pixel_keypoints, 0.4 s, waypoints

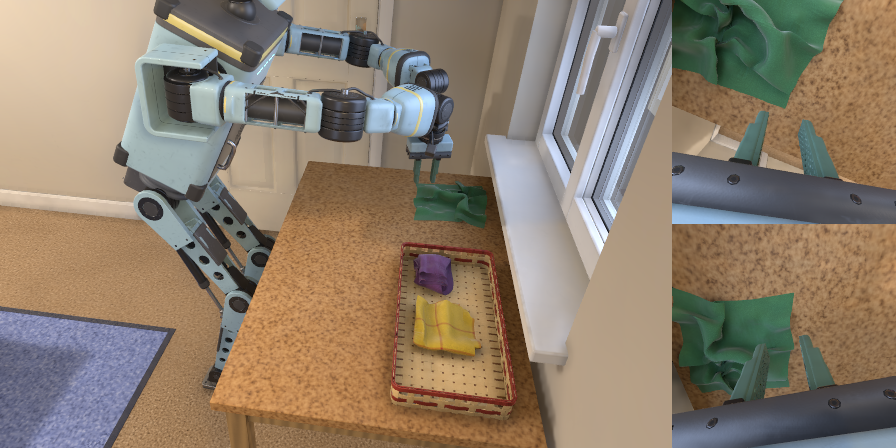R 241 -126 1411, -2 79 61, -100 4 -8, 34. L 262 -213 1537, -1 85 52, -100 4 -9, 34. Base. Camera 1561, 2 -82 -57

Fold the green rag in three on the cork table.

R585420525591475521571476523 L588376532576429534592428532 B500500500
